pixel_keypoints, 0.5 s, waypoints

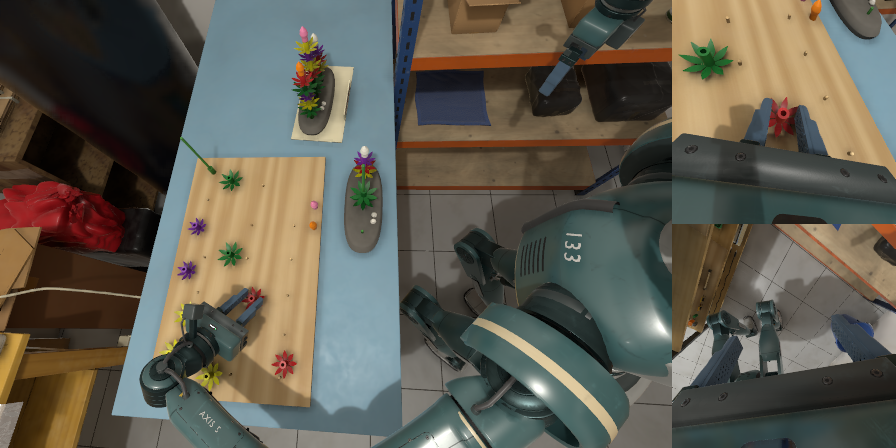R 443 -296 576, 8 33 94, 73 -66 17, 110. L -184 162 646, 44 -42 79, 87 44 -24, 30. Base. Camera 681, -9 -33 -94

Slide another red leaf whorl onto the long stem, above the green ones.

L371671500418614505410607494 B500500500
